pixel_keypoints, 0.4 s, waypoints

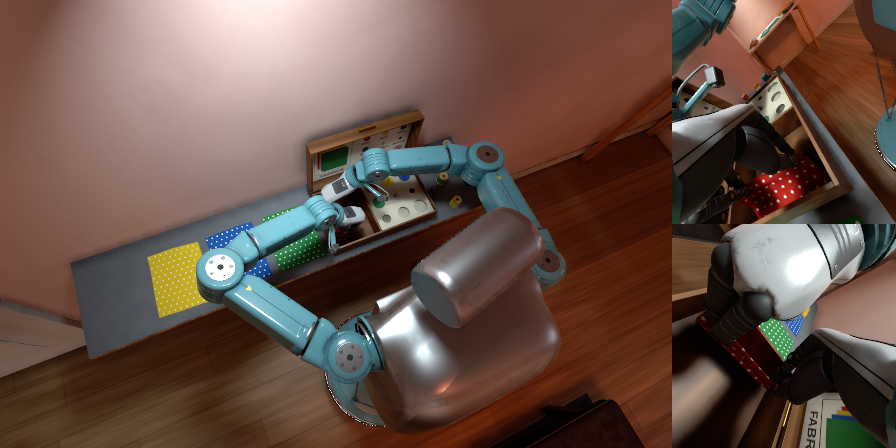R -19 -72 1175, -18 17 97, -91 35 -23, 0, tips 13 32 124, 21 42 122, 6 45 63. L 38 15 1141, -9 38 92, -86 43 -26, 0, tips 14 -37 125, 17 -51 125, 6 -44 66. Base. Camera 1136, 9 -38 -92

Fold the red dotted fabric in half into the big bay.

R505450521501463519495466519t504512497i498492496m500500500 L522483521513508519519504519t502489497i502509496m500500500 B500500500
